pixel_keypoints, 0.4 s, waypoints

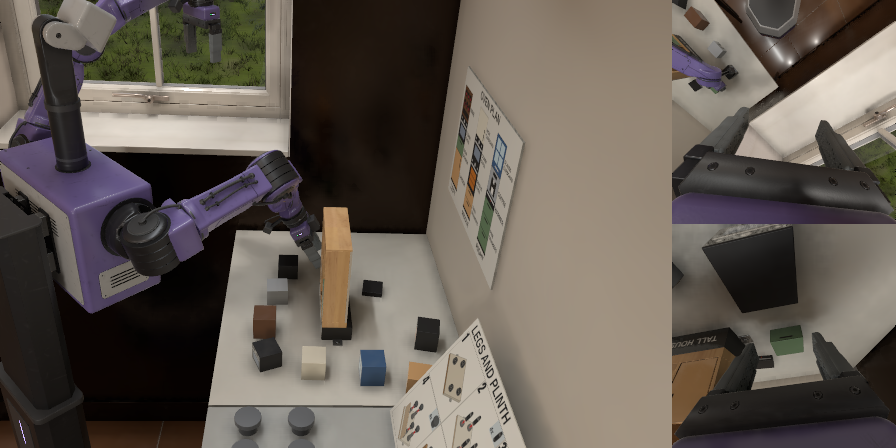R -50 85 1807, 44 76 48, -5 -51 86, 76. L -345 -446 1687, -6 86 51, -72 -39 57, 94. Base. Camera 1069, 5 -86 -51

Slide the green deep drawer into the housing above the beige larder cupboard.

R471515515492577515490548514 L365173500 B500500500
